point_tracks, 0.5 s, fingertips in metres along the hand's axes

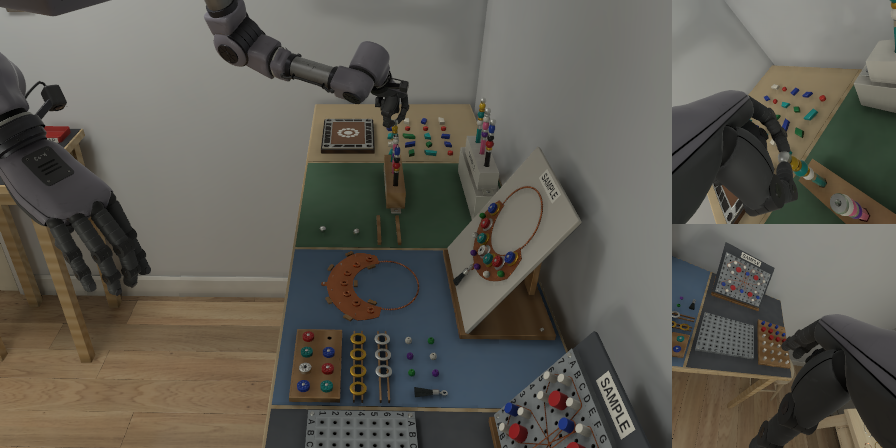R -270 35 684, 1 83 55, 87 26 -42, 96, tips 15 -12 123, 26 105 124, 5 106 125, -16 106 122, -40 102 103. L 146 -248 1514, 4 82 57, -49 51 -70, 2, tips 15 -33 108, 22 -57 110, 5 -44 67, -12 -41 59, -27 -39 54. Base. Camera 777, -1 -83 -55
0: (69.4, 159.4, 0.618)
1: (61.7, 239.9, 0.708)
2: (134.0, 269.2, 0.660)
3 thumb: (0.015, -0.012, 0.123)
4 index: (0.026, 0.105, 0.124)
5 middle: (0.005, 0.106, 0.125)
6 ring: (-0.016, 0.106, 0.122)
7 little: (-0.040, 0.102, 0.103)
10: (394.2, 78.1, 1.445)
11: (391.5, 125.7, 1.506)
12: (395.2, 122.1, 1.522)
13 thumb: (0.015, -0.033, 0.108)
14 index: (0.022, -0.057, 0.110)
15 middle: (0.005, -0.044, 0.067)
16 ring: (-0.012, -0.041, 0.059)
17 little: (-0.027, -0.039, 0.054)
base: (0.000, 0.000, 0.000)

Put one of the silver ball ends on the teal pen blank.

0: (69.3, 159.4, 0.618)
1: (61.6, 239.9, 0.708)
2: (133.9, 269.2, 0.660)
10: (394.8, 77.8, 1.449)
11: (390.6, 124.8, 1.512)
12: (397.6, 123.1, 1.519)
13 thumb: (0.017, -0.036, 0.108)
14 index: (0.022, -0.053, 0.108)
15 middle: (0.005, -0.044, 0.066)
16 ring: (-0.011, -0.041, 0.059)
17 little: (-0.027, -0.039, 0.053)
